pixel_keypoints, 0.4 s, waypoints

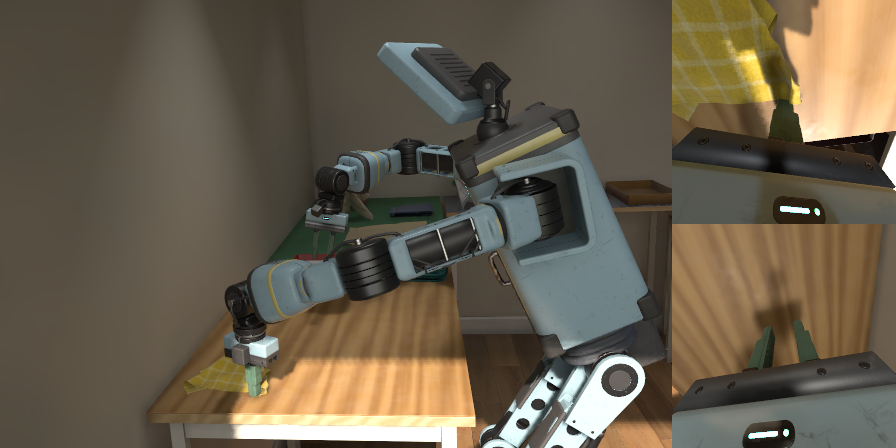R -39 85 1800, -14 97 18, -98 -16 11, 28. L -172 351 1378, 4 97 25, 85 10 -52, 0. Base. Camera 1430, -6 -97 -22

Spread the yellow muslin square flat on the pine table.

R491481500494546500477542500 L414655498425735496413731499 B500500500
